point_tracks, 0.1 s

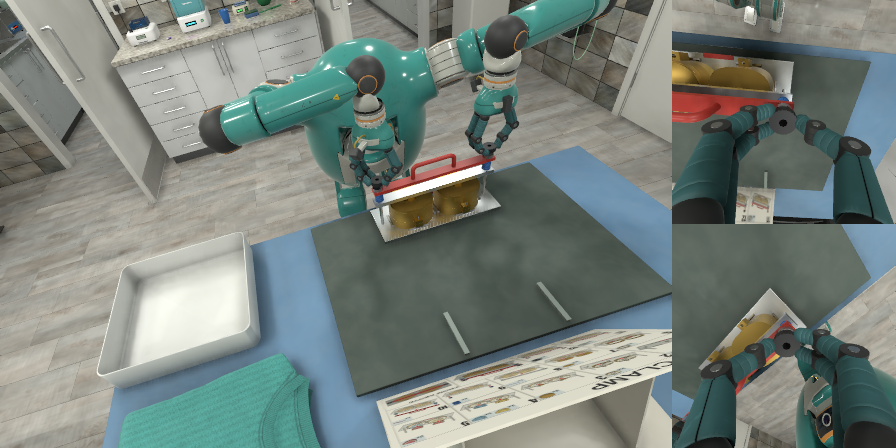R 94 -102 817, 18 69 70, -87 -22 44, 19, tips 0 -18 145, 12 19 146, -12 19 146. L 351 -180 832, 17 70 70, 95 -31 8, 19, tips 0 20 144, 12 -17 146, -12 -17 146. Base. Camera 686, -18 -70 -70
0: (371.1, 131.2, 0.733)
1: (385.2, 179.0, 0.808)
2: (369.1, 176.2, 0.825)
3: (0.000, -0.018, 0.145)
4: (0.012, 0.019, 0.146)
5: (-0.012, 0.019, 0.146)
10: (496.0, 94.9, 0.748)
11: (496.7, 141.8, 0.833)
12: (480.9, 146.9, 0.830)
13: (0.000, 0.020, 0.144)
14: (0.012, -0.017, 0.146)
15: (-0.012, -0.017, 0.146)
base: (0.000, 0.000, 0.000)

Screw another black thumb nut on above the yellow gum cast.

0: (370.7, 132.5, 0.733)
1: (381.4, 180.2, 0.811)
2: (372.2, 177.2, 0.824)
3: (0.000, 0.011, 0.130)
4: (0.012, -0.006, 0.135)
5: (-0.012, -0.007, 0.134)
10: (495.3, 94.8, 0.749)
11: (493.7, 143.1, 0.832)
12: (482.8, 145.2, 0.834)
13: (0.000, -0.010, 0.129)
14: (0.012, 0.007, 0.136)
15: (-0.012, 0.008, 0.135)
